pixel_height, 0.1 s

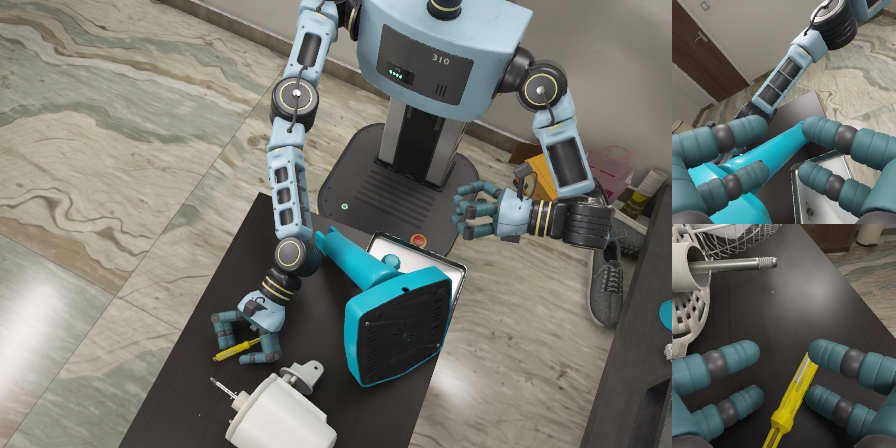R -130 1139 324, -52 45 -73, -81 0 58, 29, tips 19 -22 109, 19 22 109, -19 23 109, -19 -22 109. L 239 922 534, -92 26 30, 39 51 76, 20, tips 19 18 109, 19 -18 109, -19 -18 109, -19 18 109. Camera 1157, 4 88 47, 100 -5 0

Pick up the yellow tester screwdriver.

R233359018500500500499t500500500i500500500m500499500r500500500 L448203235500500500501t500500500i500500500m500500500r500500500
